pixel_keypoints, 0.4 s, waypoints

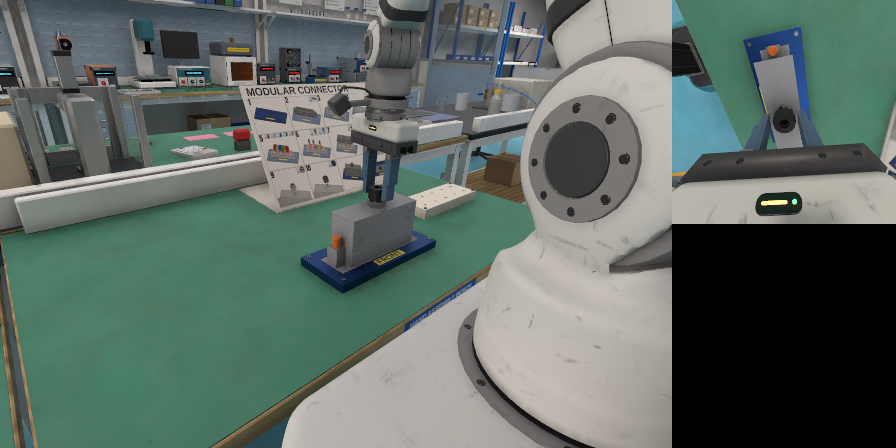R 73 -60 642, -4 90 42, -58 -37 72, 39. Base. Camera 346, 4 -91 -42

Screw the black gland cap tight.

R547341499544450522537444478 B500500500
